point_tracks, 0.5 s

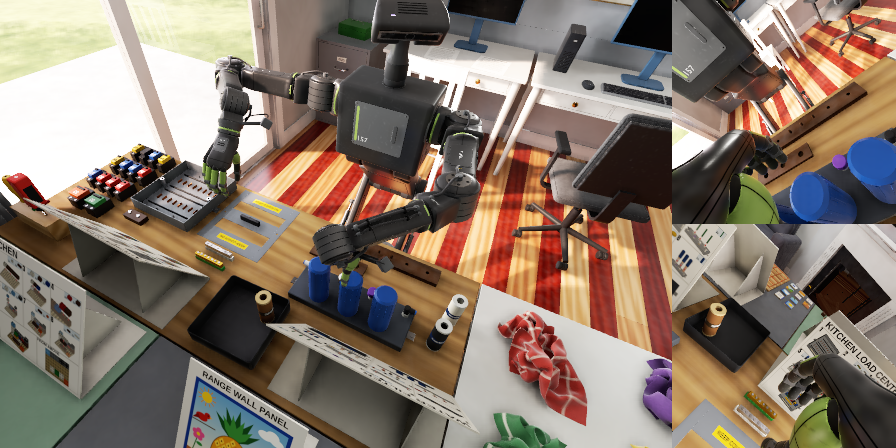R -299 -113 951, -6 69 73, -33 67 -66, 52, tips 15 14 124, 21 81 126, 4 81 125, -12 81 122, -28 83 109. L 38 111 833, -6 69 72, -39 65 -65, 72, tips 15 -3 124, 21 -90 126, 4 -91 126, -13 -90 121, -28 -92 108. Base. Camera 891, 5 -69 -72
0: (222.0, 147.6, 0.864)
1: (236.4, 176.0, 0.975)
2: (222.7, 191.1, 0.927)
3: (0.015, 0.014, 0.124)
4: (0.021, 0.081, 0.126)
5: (0.004, 0.081, 0.125)
6: (-0.012, 0.081, 0.122)
7: (-0.028, 0.083, 0.109)
10: (355.2, 235.4, 0.747)
11: (343.4, 281.6, 0.803)
12: (356.8, 254.3, 0.863)
13: (0.015, -0.003, 0.124)
14: (0.021, -0.090, 0.126)
15: (0.004, -0.091, 0.126)
16: (-0.013, -0.090, 0.121)
17: (-0.028, -0.092, 0.108)
base: (0.000, 0.000, 0.000)

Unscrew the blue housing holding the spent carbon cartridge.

0: (221.8, 147.7, 0.865)
1: (236.3, 176.2, 0.976)
2: (222.6, 191.3, 0.928)
7: (-0.027, 0.082, 0.109)
10: (355.6, 252.2, 0.784)
11: (342.9, 294.5, 0.841)
12: (358.8, 268.9, 0.899)
13: (0.016, -0.002, 0.125)
16: (-0.013, -0.091, 0.121)
17: (-0.027, -0.093, 0.108)
